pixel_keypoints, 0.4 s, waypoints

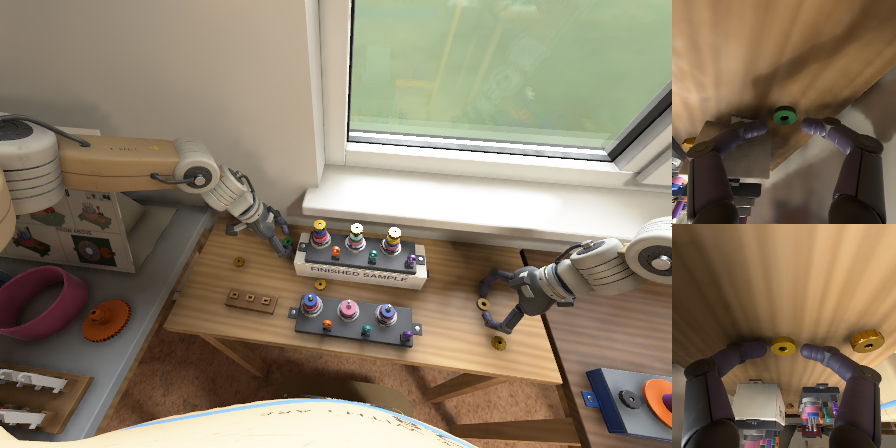R 321 180 596, -40 49 78, -22 77 -60, 35, tips 0 -26 130, 0 25 131. L -120 44 691, 39 47 79, -26 -77 59, 35, tips 0 26 131, 0 -25 131. Base. Camera 583, 0 -61 -79

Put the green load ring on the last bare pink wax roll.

R696595500642600503645640497t500500500i500501500 L425493510451513512455541506t500501500i500499500 B500500500
